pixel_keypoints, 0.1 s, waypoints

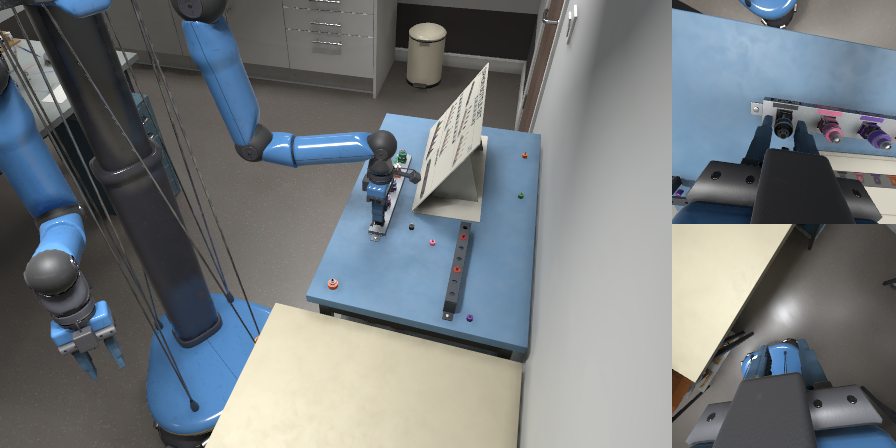R -433 265 947, 16 83 53, -88 36 -31, 40. L 120 -33 1379, 4 71 71, 33 -68 66, 33. Base. Camera 1067, -4 -70 -71

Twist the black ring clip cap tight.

R244638500 L543431500543477492542484508 B500500500
